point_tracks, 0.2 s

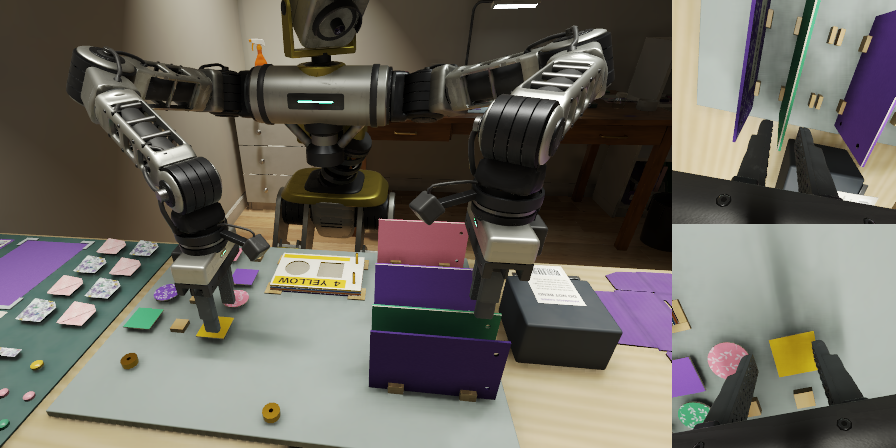R -178 132 587, 3 87 50, -13 50 -86, 52. L 178 92 467, 2 87 50, 13 -50 86, 22. Base. Camera 445, -2 -87 -49
0: (203.9, 243.0, 0.527)
1: (228.0, 293.5, 0.618)
2: (209.7, 325.8, 0.556)
10: (500.5, 211.8, 0.407)
11: (477.8, 287.3, 0.485)
12: (484.5, 310.4, 0.449)
base: (0.000, 0.000, 0.000)

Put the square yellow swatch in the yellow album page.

0: (196.8, 250.9, 0.525)
1: (221.7, 300.7, 0.615)
2: (202.6, 333.8, 0.554)
10: (499.7, 211.2, 0.408)
11: (477.7, 287.2, 0.485)
12: (484.5, 310.1, 0.449)
